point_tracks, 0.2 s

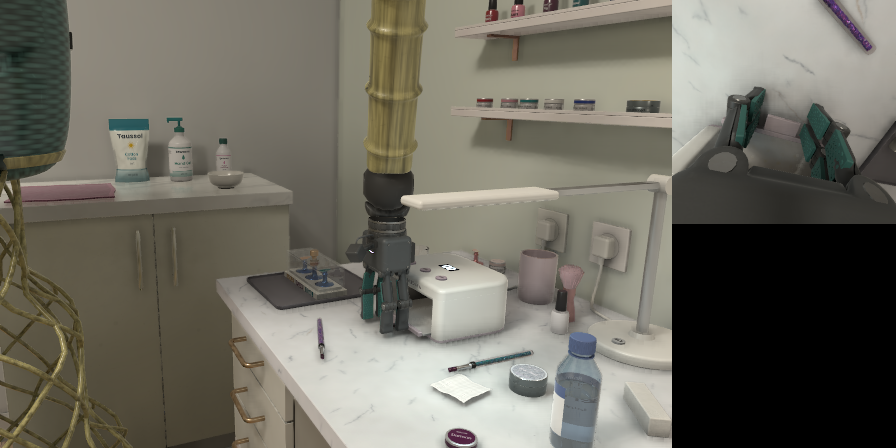R 84 159 997, -1 98 22, -41 -20 89, 58. Camera 394, 1 -98 -22
0: (385.2, 247.6, 0.971)
1: (394.4, 322.0, 0.963)
2: (372.6, 306.6, 1.032)

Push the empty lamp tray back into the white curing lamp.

0: (391.3, 247.1, 0.976)
1: (400.7, 321.0, 0.968)
2: (378.7, 305.8, 1.037)
